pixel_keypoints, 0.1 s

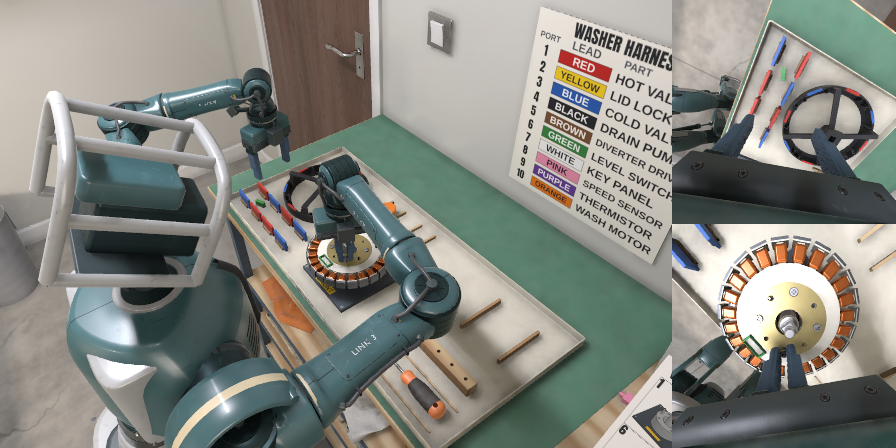R 19 63 1077, 6 73 68, 98 -16 9, 9. L -155 -143 1252, 7 74 66, 68 -53 52, 80. Base. Camera 878, -7 -74 -67

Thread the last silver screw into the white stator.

R505481501503546502513544501 B500500500
